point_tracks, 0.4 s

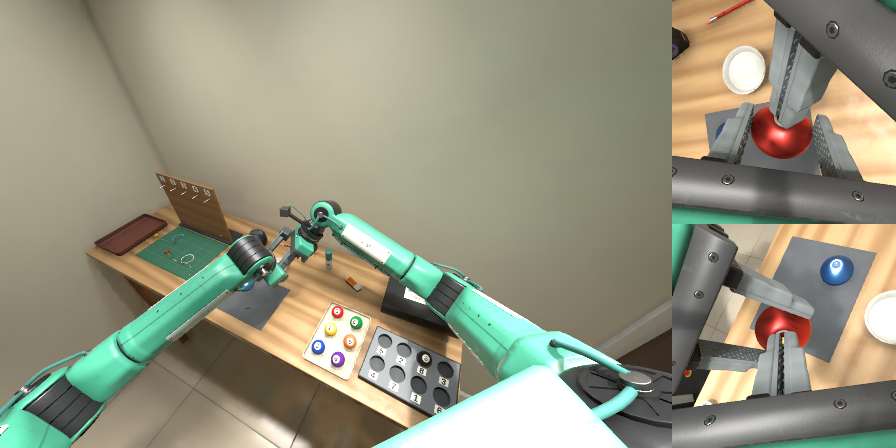R -158 121 714, -64 72 28, -15 -47 87, 3. L -175 137 716, 4 32 95, 67 69 -27, 54. Camera 1506, 0 -77 -63
0: (305.8, 235.4, 0.680)
1: (281.1, 266.3, 0.704)
2: (281.5, 261.6, 0.723)
10: (262.9, 262.5, 0.602)
11: (283.6, 278.8, 0.706)
12: (268.5, 260.2, 0.725)

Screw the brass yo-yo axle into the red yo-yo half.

0: (305.7, 235.5, 0.679)
1: (280.4, 265.9, 0.704)
2: (282.0, 262.4, 0.722)
10: (262.9, 262.6, 0.602)
11: (282.6, 277.6, 0.707)
12: (269.4, 261.4, 0.724)
